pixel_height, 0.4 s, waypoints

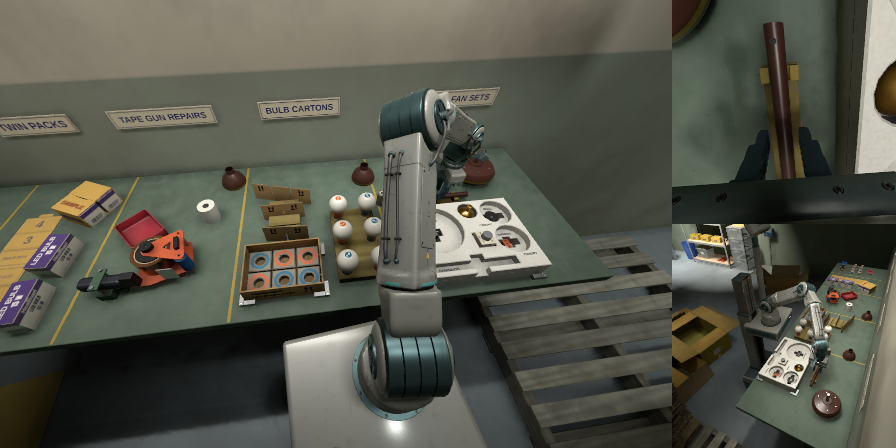R 354 621 631, -1 100 0, 12 0 -99, 30. Base. Camera 669, 0 79 62, 100 0 0

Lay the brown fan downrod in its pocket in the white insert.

R438195025501499500494 B500500500
